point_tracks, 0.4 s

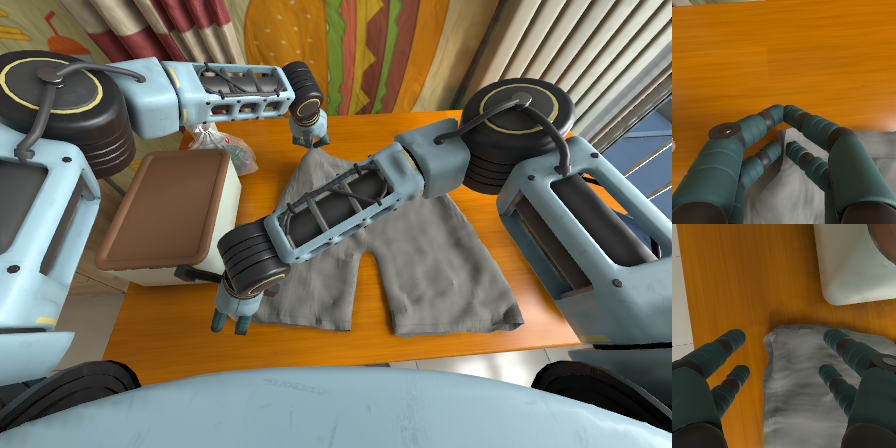R -187 142 466, -42 46 78, 6 -85 53, 66, tips 19 -41 131, 19 42 131, -19 41 131, -19 -41 131. L -62 -227 661, 0 3 100, 100 1 -1, 0, tips 19 4 131, 19 -5 132, -19 -9 131, -19 8 130. Base. Head 0 58. Camera 534, 0 -53 -85
0: (243.0, 281.3, 0.372)
1: (228.1, 323.8, 0.444)
2: (240.6, 277.1, 0.489)
3: (0.019, -0.041, 0.131)
4: (0.019, 0.042, 0.131)
5: (-0.019, 0.041, 0.131)
6: (-0.019, -0.041, 0.131)
10: (305.8, 116.3, 0.541)
11: (315.1, 137.1, 0.661)
12: (307.6, 137.0, 0.661)
13: (0.019, 0.004, 0.131)
14: (0.019, -0.005, 0.132)
15: (-0.019, -0.009, 0.131)
16: (-0.019, 0.008, 0.130)
base: (0.000, 0.000, 0.000)
head: (0.000, 1.011)

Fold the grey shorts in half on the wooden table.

0: (242.7, 283.7, 0.380)
1: (229.4, 321.1, 0.455)
2: (239.0, 283.0, 0.492)
3: (0.019, -0.033, 0.131)
4: (0.019, 0.031, 0.131)
5: (-0.019, 0.031, 0.131)
6: (-0.019, -0.031, 0.131)
10: (305.8, 116.2, 0.541)
11: (315.1, 137.1, 0.661)
12: (307.5, 137.0, 0.661)
13: (0.019, -0.019, 0.117)
14: (0.019, 0.031, 0.105)
15: (-0.019, 0.024, 0.109)
16: (-0.019, -0.022, 0.110)
